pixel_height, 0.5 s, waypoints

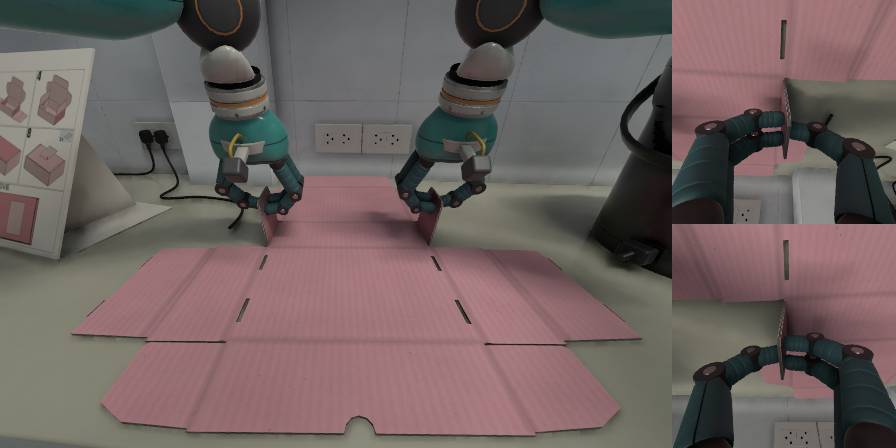R 142 154 351, 1 95 32, -100 1 0, 0, tips 0 -9 129, 12 7 130, -12 6 130. L -103 157 351, -1 95 32, -100 -1 0, 0, tips 0 10 129, 12 -6 130, -12 -6 130. Base. Head 0 27. Camera 212, 0 46 89, 100 0 0

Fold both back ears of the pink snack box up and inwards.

R435213058537499499500t500516487i500487492m500486491 L262214056538500500500t500484488i500514492m500514492 B500500500
